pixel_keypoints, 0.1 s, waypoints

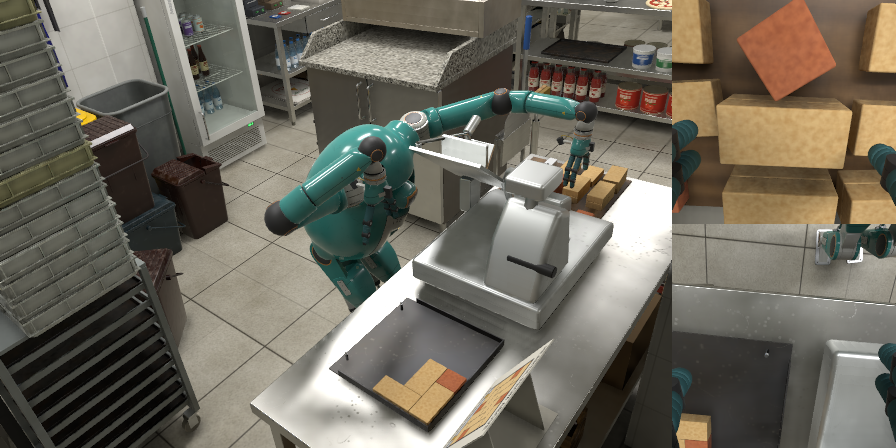R 121 3 1636, 12 82 56, 55 -52 66, 126, tips 0 -75 146, 12 74 147, -12 74 147. L 845 -173 2051, 11 82 56, 66 -48 58, 119, tips 0 69 145, 12 -68 147, -12 -68 146. Base. Camera 1190, -12 -82 -56

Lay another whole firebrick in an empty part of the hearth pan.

R539446500i500500500 L743393509748425509729452507i500500500m500500500 B500500500
